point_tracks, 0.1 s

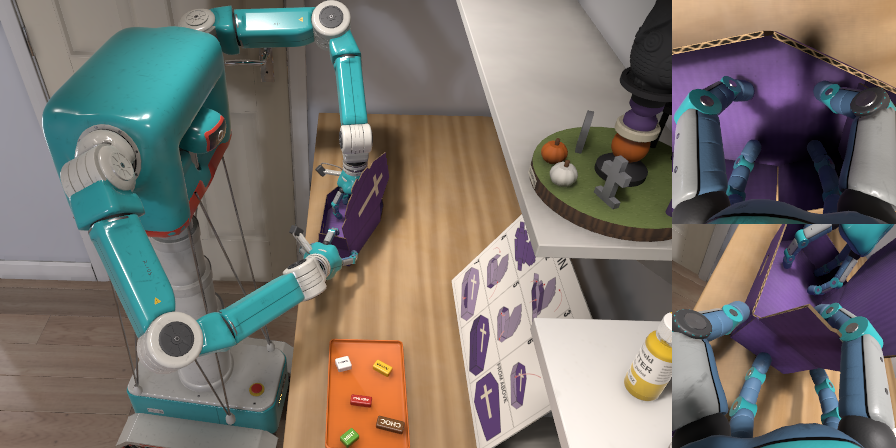R -7 61 1373, 26 -23 94, 96 19 -22, 79, tips 0 -46 122, 40 0 127, 0 47 126, -27 0 128. L 46 -36 1531, 0 76 65, -49 -57 66, 69, tips 0 41 123, 41 0 123, 0 -41 123, -42 0 123. Base. Camera 998, 1 -75 -66
0: (317.3, 264.8, 1.260)
1: (311.6, 245.1, 1.384)
2: (352.9, 253.7, 1.362)
3: (0.000, -0.046, 0.122)
4: (0.040, 0.000, 0.127)
5: (0.000, 0.047, 0.126)
6: (-0.027, 0.000, 0.128)
10: (354.1, 170.7, 1.453)
11: (344.3, 199.4, 1.560)
12: (362.1, 218.7, 1.502)
13: (0.000, 0.041, 0.123)
14: (0.041, 0.000, 0.123)
15: (0.000, -0.041, 0.123)
16: (-0.042, 0.000, 0.123)
base: (0.000, 0.000, 0.000)

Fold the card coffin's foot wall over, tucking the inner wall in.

0: (318.3, 264.2, 1.266)
1: (312.1, 245.3, 1.389)
2: (353.2, 253.7, 1.369)
3: (0.000, -0.045, 0.122)
4: (0.032, 0.000, 0.127)
6: (-0.021, 0.000, 0.126)
10: (353.4, 174.0, 1.459)
11: (344.1, 202.1, 1.568)
12: (361.7, 221.4, 1.509)
14: (0.049, 0.000, 0.125)
15: (0.000, -0.042, 0.123)
16: (-0.041, 0.000, 0.123)
